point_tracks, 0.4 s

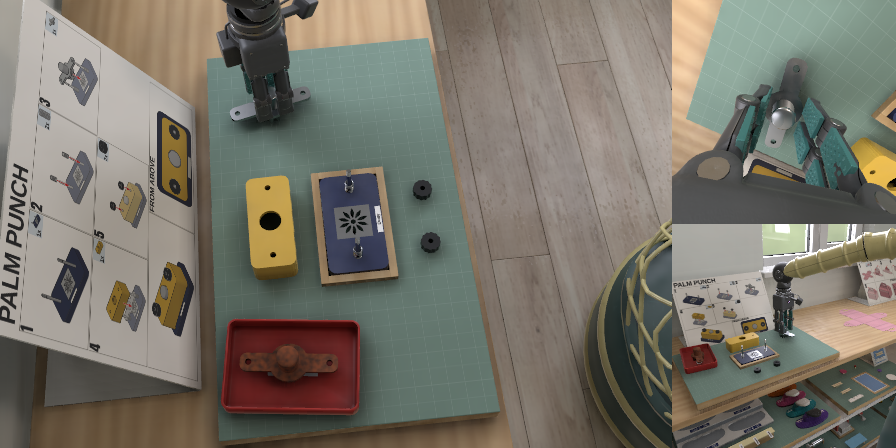R -92 -179 1091, 3 45 89, 34 84 -43, 38. Camera 964, -3 -45 -89
0: (257.2, 33.8, 0.983)
1: (261.4, 75.7, 1.103)
2: (274.2, 108.2, 1.078)

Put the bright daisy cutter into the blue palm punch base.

0: (257.4, 34.7, 0.986)
1: (261.4, 76.6, 1.106)
2: (274.1, 109.0, 1.080)
